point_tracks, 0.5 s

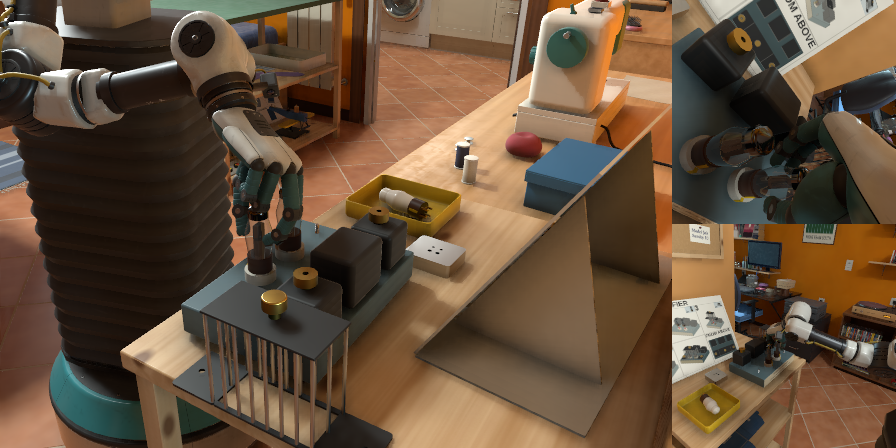R -88 6 733, -17 97 17, 84 23 -49, 28, tips 14 24 124, 25 66 126, 6 68 125, -10 43 56, -22 42 51. Base. Camera 1239, 2 -88 -47
0: (275.8, 126.3, 0.713)
1: (244.0, 223.7, 0.745)
2: (275.7, 233.5, 0.721)
3: (0.014, 0.024, 0.124)
4: (0.025, 0.066, 0.126)
5: (0.006, 0.068, 0.125)
6: (-0.010, 0.043, 0.056)
7: (-0.022, 0.042, 0.051)
base: (0.000, 0.000, 0.000)

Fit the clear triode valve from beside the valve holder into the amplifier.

0: (275.7, 128.0, 0.714)
1: (236.0, 222.8, 0.752)
2: (283.8, 237.6, 0.716)
3: (0.015, 0.013, 0.124)
4: (0.024, 0.080, 0.125)
5: (0.006, 0.080, 0.125)
6: (-0.010, 0.041, 0.063)
7: (-0.021, 0.040, 0.057)
